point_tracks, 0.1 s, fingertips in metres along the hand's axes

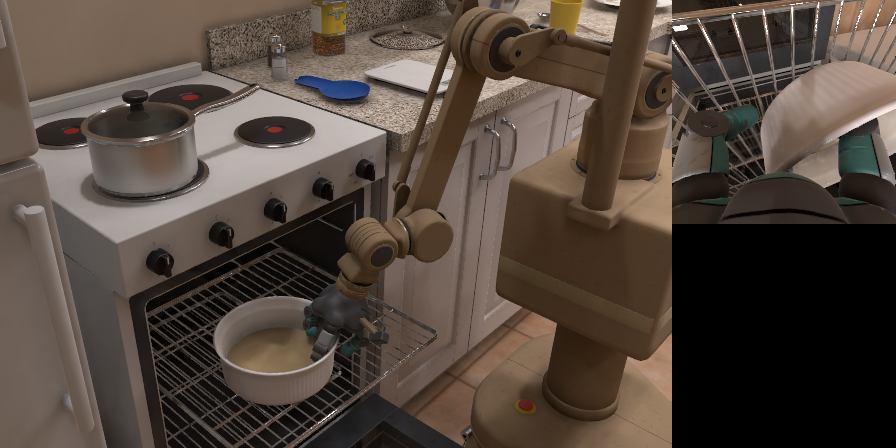R -16 218 1261, -35 84 41, -92 -23 -31, 63, tips 0 -41 119, 35 20 119, -38 22 119. Camera 1414, 0 -87 -49
0: (349.8, 289.4, 1.212)
1: (346.8, 346.2, 1.274)
2: (305.0, 338.1, 1.248)
3 thumb: (0.000, -0.041, 0.119)
4 index: (0.035, 0.020, 0.119)
5 middle: (-0.038, 0.022, 0.119)

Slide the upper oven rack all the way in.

0: (349.1, 286.2, 1.210)
1: (346.9, 343.2, 1.271)
2: (305.7, 335.7, 1.247)
4 index: (0.035, 0.021, 0.119)
5 middle: (-0.036, 0.021, 0.119)
